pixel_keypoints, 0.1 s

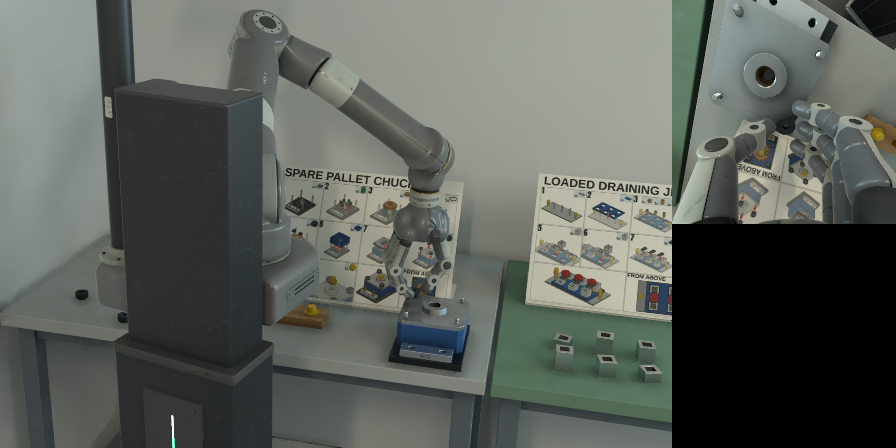R 164 123 1803, -6 94 33, -99 -1 -15, 29, tips 0 -24 176, 30 19 177, 0 28 179, -30 20 178. Base. Camera 1575, 3 -94 -34

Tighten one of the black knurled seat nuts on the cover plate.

R582503500588581505566587494t500494500i500507501m500500499r500506501 B500500500
